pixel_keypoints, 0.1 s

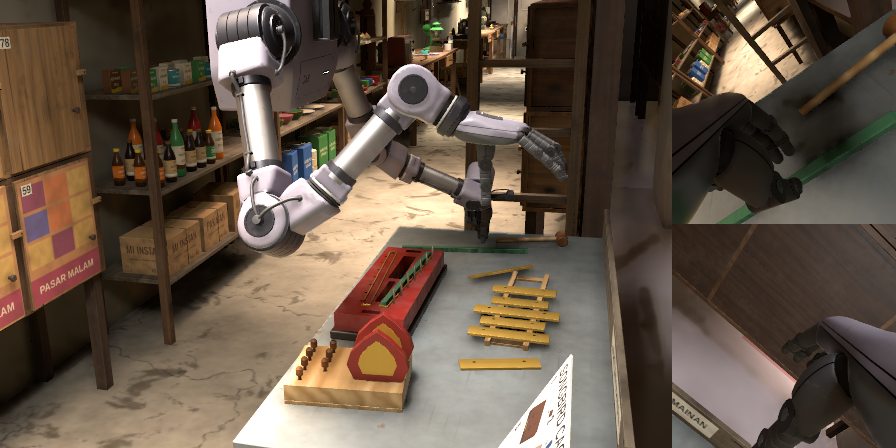R 285 -60 1183, 37 91 17, 91 -32 -25, 96, tips 15 -12 123, 26 105 124, 5 106 125, -16 106 122, -40 102 103. L 423 35 2218, 3 96 28, -17 28 -94, 24, tips 14 -27 124, 22 -66 125, 5 -66 125, -11 -40 66, -27 -37 59. Base. Camera 728, -3 -96 -29

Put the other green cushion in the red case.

R658331500 L643457501642522499642513503t500500500i500499500m500500500r500499499l500500500
